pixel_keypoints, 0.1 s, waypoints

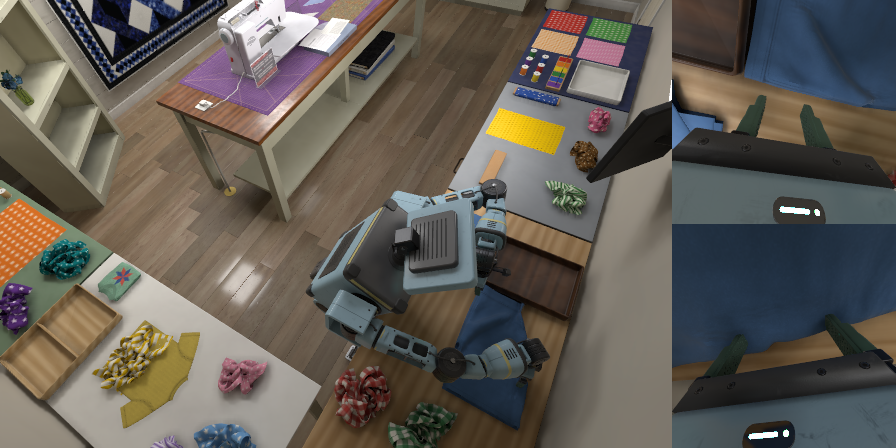R 709 556 1442, 17 60 78, 41 -77 49, 109. L 576 251 1512, 23 62 75, -50 74 -46, 49. Base. Camera 1576, -8 -56 -82

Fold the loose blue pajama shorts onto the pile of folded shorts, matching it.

R692701499681740500686692499 L644569500639604499645583500 B500500500
